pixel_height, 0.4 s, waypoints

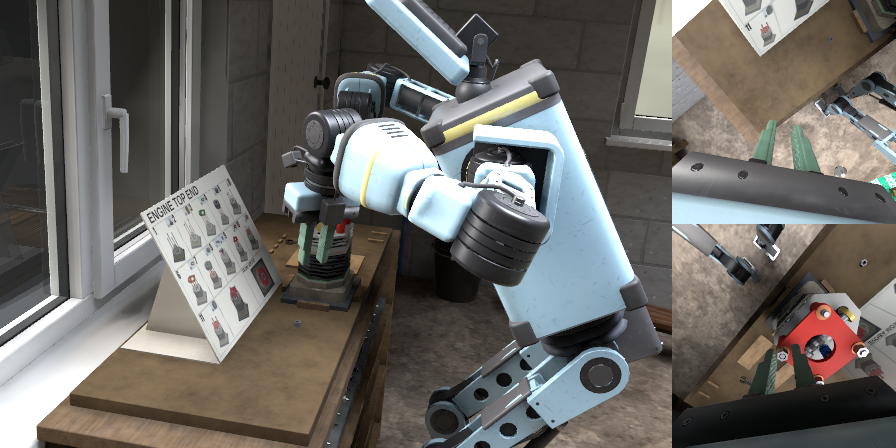R 56 431 1587, 0 100 1, -71 1 -70, 22. L -9 395 1105, -9 98 16, 88 0 48, 22. Base. Camera 665, 2 29 96, 100 -7 0

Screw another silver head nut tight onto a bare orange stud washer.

R346200234499398499500 L312254271
